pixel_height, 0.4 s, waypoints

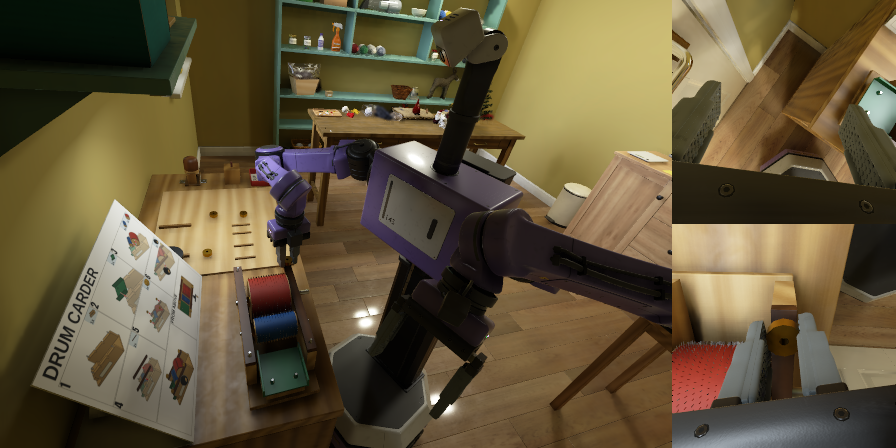R -54 586 638, 0 100 0, 86 0 51, 24. L 147 403 236, -37 87 -33, -67 0 74, 94. Base. Camera 698, 7 58 81, 99 -13 0

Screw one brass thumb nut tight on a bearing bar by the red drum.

R286259110500501500510 L406374295500500500500 B500500500
